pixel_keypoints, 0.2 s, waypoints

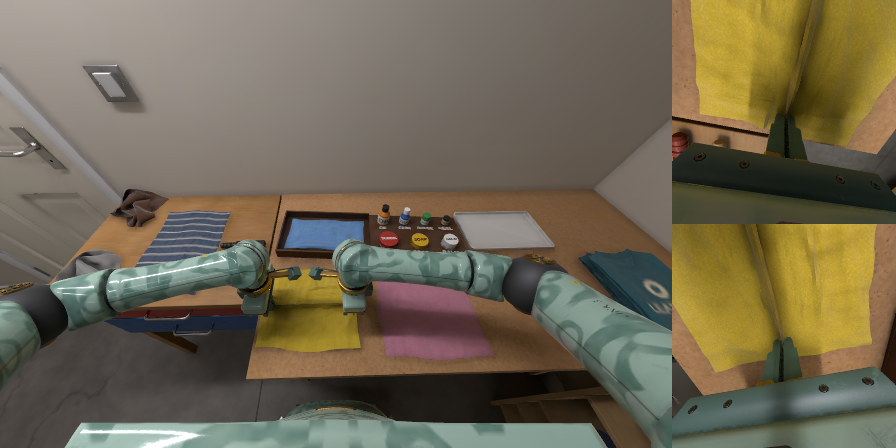R 37 208 589, 0 65 76, -3 -76 65, 2. L -174 212 585, 0 66 76, 2 76 -66, 2. Base. Head 0 49. Camera 593, 0 -66 -75

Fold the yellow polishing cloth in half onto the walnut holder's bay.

R516587504513626499513608507 L422588505431631493435608515 B500500500
